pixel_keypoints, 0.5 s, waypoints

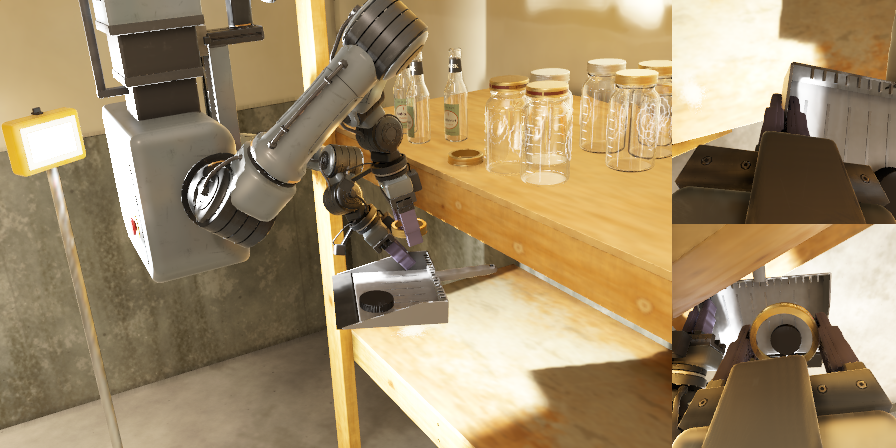R 143 14 1397, 30 88 37, 15 34 -93, 70. L 159 82 1599, 70 67 26, 3 33 -94, 7. Base. Camera 1004, -8 -93 -37

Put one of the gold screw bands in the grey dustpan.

R557501536567566532578591539 L533499500571556502569550498 B500500500
